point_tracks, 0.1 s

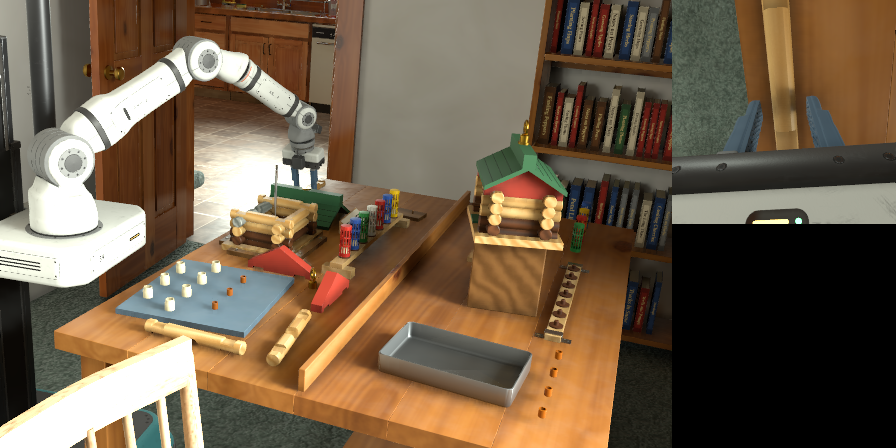R -88 -110 2277, 4 84 54, 93 17 -33, 44. Base. Camera 654, 6 -95 -32
0: (301.8, 147.8, 2.213)
1: (294.3, 183.3, 2.287)
2: (314.5, 186.6, 2.267)
base: (0.000, 0.000, 0.000)

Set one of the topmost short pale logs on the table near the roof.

0: (302.2, 135.8, 2.188)
1: (293.9, 172.5, 2.261)
2: (314.8, 175.3, 2.243)
